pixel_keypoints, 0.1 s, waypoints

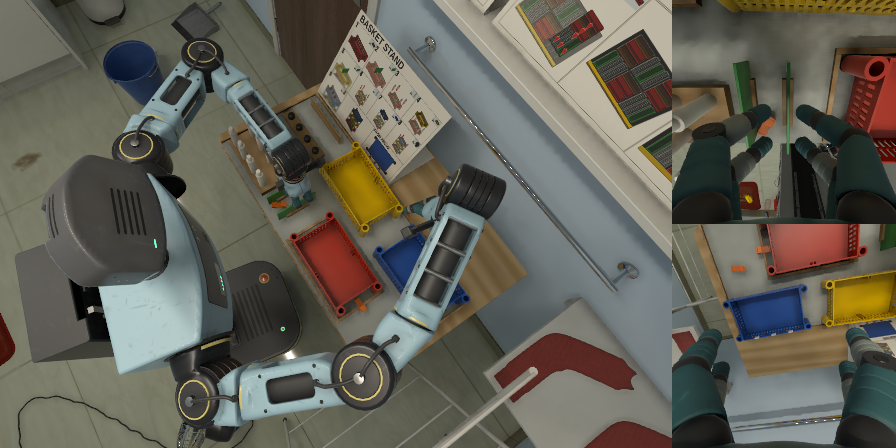R 192 21 740, -4 31 95, -39 -88 27, 112, tips 19 -66 131, 19 66 131, -19 66 131, -19 -66 131. L -111 -85 1026, -5 30 95, 53 82 -23, 22, tips 19 18 131, 19 -20 131, -19 -20 131, -19 20 131. Base. Camera 1066, 4 -31 -95

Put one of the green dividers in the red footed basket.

R612485500608558500578472500 L457442546463474542457460540t500499500i500502500m500502500r500498500 B500499500
